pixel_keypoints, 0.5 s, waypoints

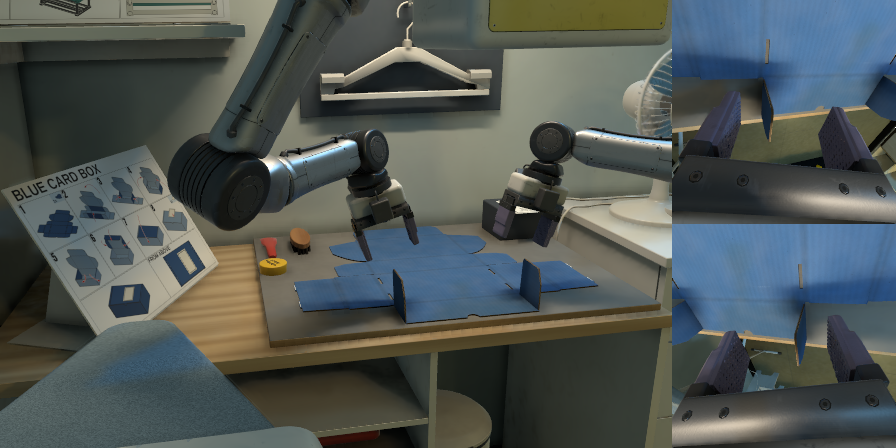R 341 18 1153, -27 94 21, 94 21 29, 76. L 95 35 1112, 31 90 30, 94 -33 2, 76. Base. Camera 479, -2 -96 -28

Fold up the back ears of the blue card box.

R674422626646507632687506625 L511436629539518627492527622 B500500500
